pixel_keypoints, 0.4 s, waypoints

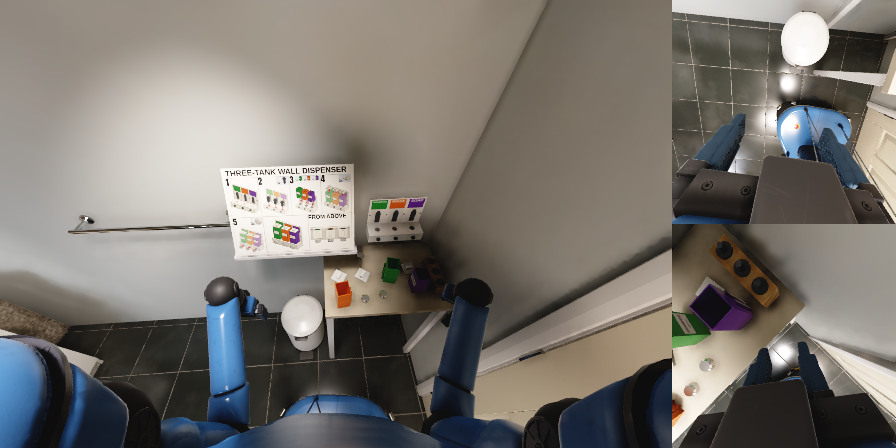R 400 264 776, 20 39 90, 85 39 -36, 35. L -289 305 750, 1 60 80, 100 2 -2, 94. Base. Camera 925, 0 -67 -74

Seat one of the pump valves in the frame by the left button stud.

R624607498606606499622618499 L401618499430635499397633499 B544497540
